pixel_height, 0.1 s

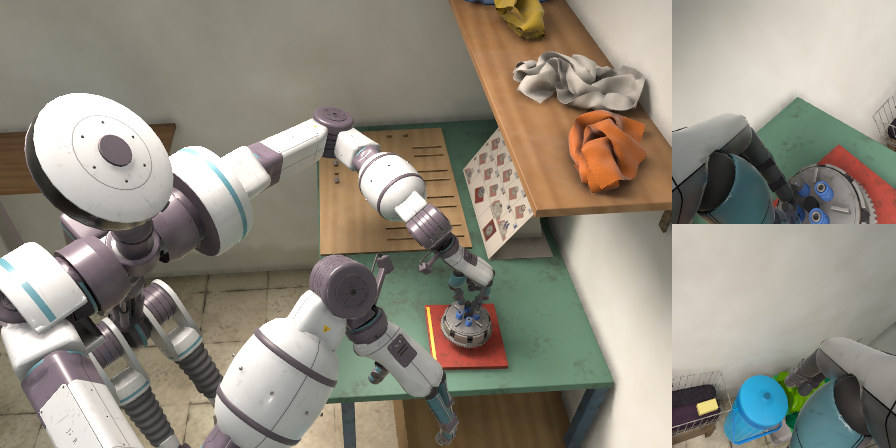R 84 893 507, 0 100 0, 75 0 -66, 119, tips 21 -14 152, 30 130 154, 6 130 155. L 287 1222 973, 0 100 0, -98 0 19, 3, tips 22 -41 153, 25 -73 155, 9 -55 87. Base. Camera 1351, -3 69 72, 100 4 0

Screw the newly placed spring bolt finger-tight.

R409400458t500500500 L468299129500500500497t500487497i502514497m500500500
